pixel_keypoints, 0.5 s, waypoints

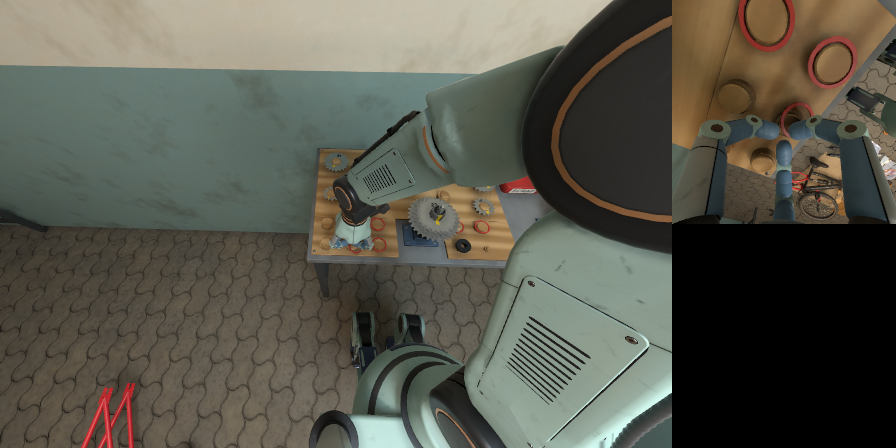R 41 49 639, 0 46 89, -4 89 -46, 14, tips 0 -15 133, 12 8 133, -13 8 132. Base. Camera 1398, 0 -46 -89

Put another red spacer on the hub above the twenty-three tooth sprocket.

R516496508513519504513532510t500500500i500499500m501500500 B500500500
